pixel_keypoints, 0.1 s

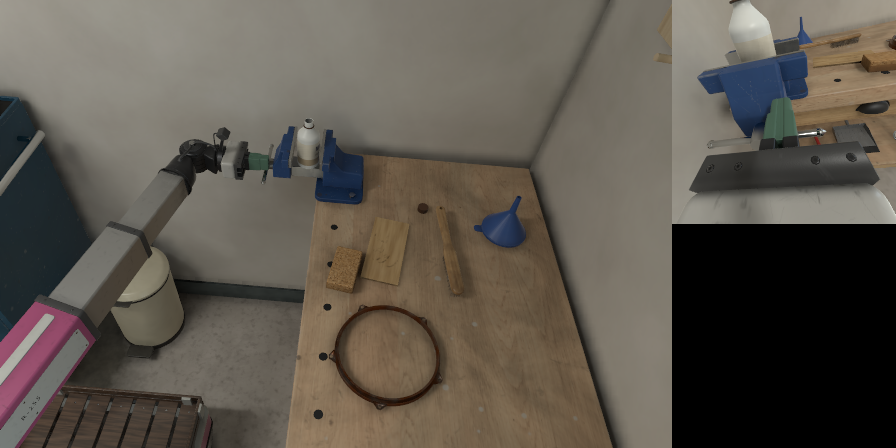R -188 -162 1283, 100 9 0, -7 74 -67, 0. Camera 1822, 6 -66 -75

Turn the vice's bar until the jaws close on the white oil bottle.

R384414508430415510427426506
